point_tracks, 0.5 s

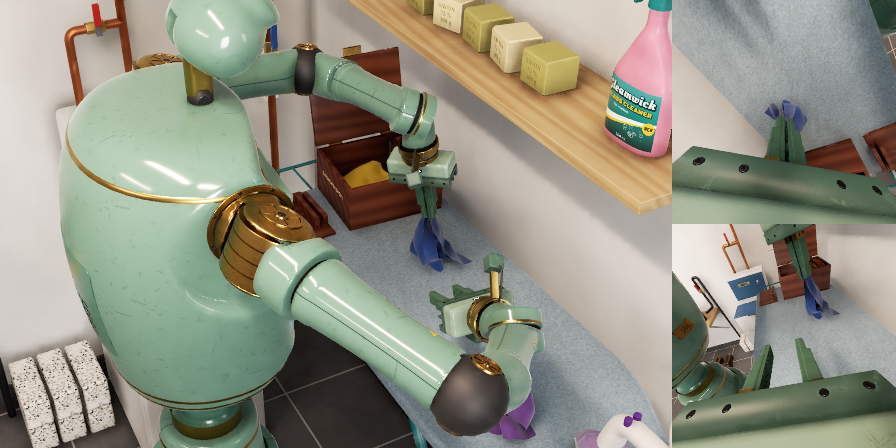R 181 116 1560, -36 -19 91, 92 -23 32, 32. L 166 -25 1720, 18 76 62, -91 -11 40, 2. Base. Camera 2016, -1 -82 -58
0: (483.5, 314.6, 1.450)
1: (432.0, 298.5, 1.552)
2: (460.2, 290.5, 1.568)
10: (419.2, 155.0, 1.645)
11: (422.2, 208.3, 1.724)
12: (433.7, 209.5, 1.715)
base: (0.000, 0.000, 0.000)

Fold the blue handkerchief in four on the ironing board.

0: (483.4, 314.4, 1.450)
1: (432.0, 298.4, 1.552)
2: (460.1, 290.4, 1.568)
10: (414.0, 151.2, 1.627)
11: (418.1, 204.7, 1.707)
12: (427.9, 207.4, 1.696)
